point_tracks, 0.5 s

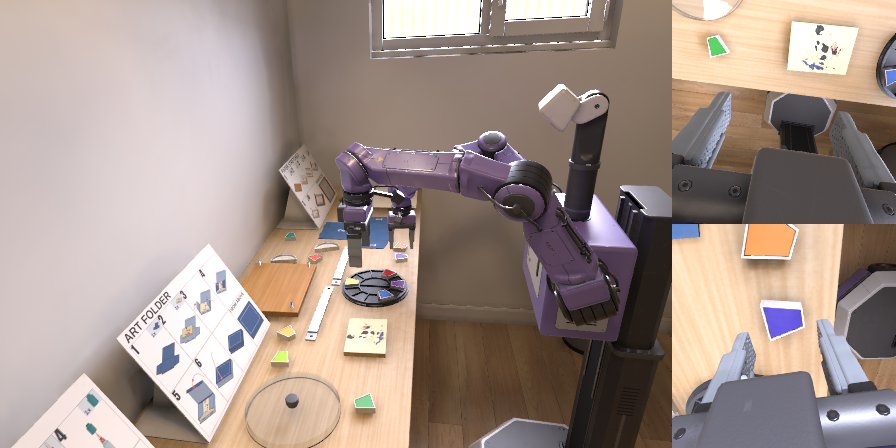R 233 74 1650, 5 91 41, 100 -2 -8, 60. L 56 63 1074, 5 91 41, 23 -41 88, 94. Base. Camera 816, -6 -91 -41
0: (400.6, 212.6, 1.602)
1: (389.2, 243.8, 1.654)
2: (411.7, 243.4, 1.647)
10: (357.2, 202.1, 1.025)
11: (363.4, 239.3, 1.125)
12: (354.3, 261.9, 1.024)
base: (0.000, 0.000, 0.000)

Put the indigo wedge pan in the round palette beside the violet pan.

0: (400.6, 220.2, 1.613)
1: (389.3, 250.8, 1.666)
2: (411.6, 250.5, 1.659)
10: (357.5, 202.0, 1.025)
11: (363.6, 239.2, 1.124)
12: (354.5, 261.9, 1.024)
